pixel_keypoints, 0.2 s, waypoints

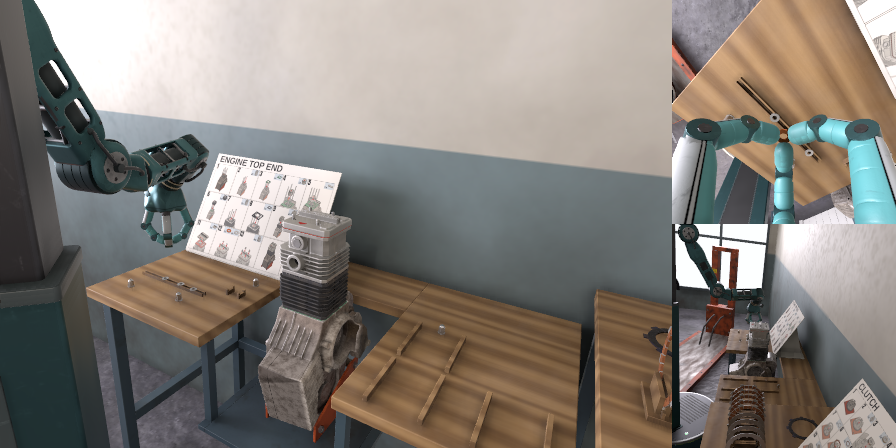R -408 51 1046, -4 95 32, 98 10 -16, 10, tips 0 -14 136, 12 7 136, -11 6 136. Base. Camera 485, 4 -95 -32

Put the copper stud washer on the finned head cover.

R353437479352509481360511478t500500499i498499498m502499499 B500500500
